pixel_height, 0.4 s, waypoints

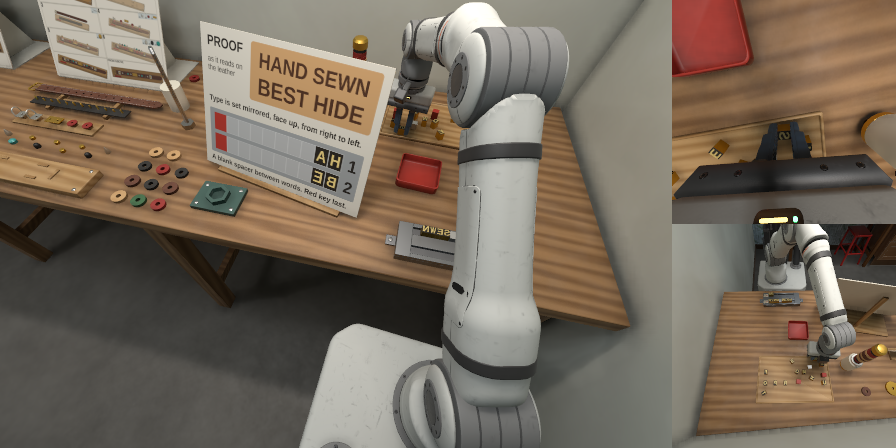R 181 515 667, 0 100 0, -92 0 38, 17. Base. Camera 541, 0 83 56, 100 0 0

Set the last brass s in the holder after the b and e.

R402122043500500500493 B501500500
